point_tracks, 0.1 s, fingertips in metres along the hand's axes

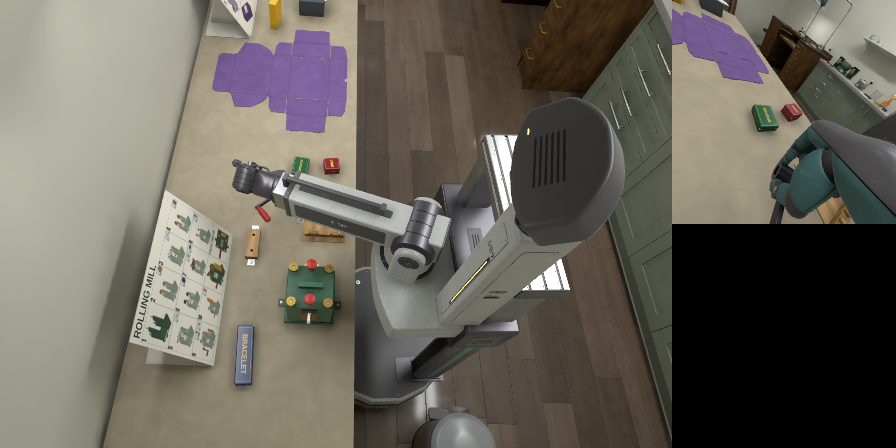R -195 -111 1505, -13 40 91, 82 -48 33, 2, tips 15 32 121, 15 66 122, 7 32 70, -8 29 65, -16 31 56. Base. Camera 1370, 6 -47 -88
0: (276.1, 170.8, 1.396)
1: (272.9, 190.7, 1.502)
2: (278.6, 187.6, 1.509)
3 thumb: (0.015, 0.032, 0.121)
4 index: (0.015, 0.066, 0.122)
5 middle: (0.007, 0.032, 0.070)
6 ring: (-0.008, 0.029, 0.065)
7 little: (-0.016, 0.031, 0.056)
base: (0.000, 0.000, 0.000)

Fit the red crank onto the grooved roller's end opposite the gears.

0: (269.0, 172.4, 1.383)
1: (267.4, 194.0, 1.486)
2: (272.1, 190.5, 1.493)
3 thumb: (0.020, 0.065, 0.103)
4 index: (0.022, 0.031, 0.107)
6 ring: (-0.008, 0.029, 0.063)
7 little: (-0.016, 0.031, 0.057)
